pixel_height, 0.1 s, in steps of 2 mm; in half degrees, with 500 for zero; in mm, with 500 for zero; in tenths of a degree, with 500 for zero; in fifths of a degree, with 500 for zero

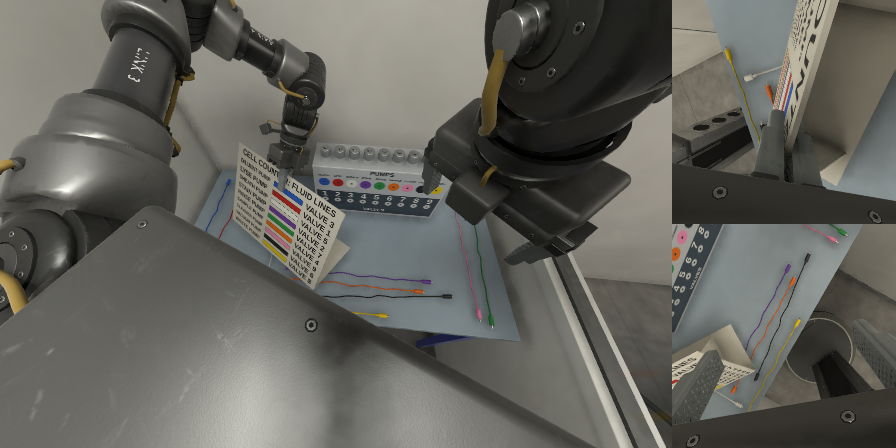R 158 218 146, 25 95 18, 58 0 -81, 110. L -153 494 433, -32 87 -38, 56 50 67, 3. Base. Head 28 58. Camera 1609, 0 85 53, 100 0 0

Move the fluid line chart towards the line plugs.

R471215696 L272183559499516500497 B500500500 E500499
